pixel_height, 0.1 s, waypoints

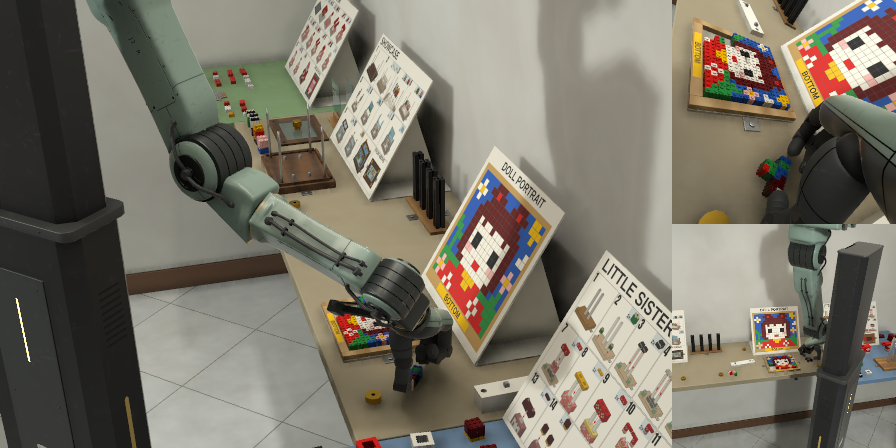R 83 925 1387, 1 100 2, 42 -2 90, 29, tips 22 23 128, 22 90 130, 8 53 89, -13 48 79. Base. Camera 940, -2 43 90, 100 5 0

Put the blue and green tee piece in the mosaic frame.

R414376012500501500501t500500501i500501500m500500500r500500500 B500500499
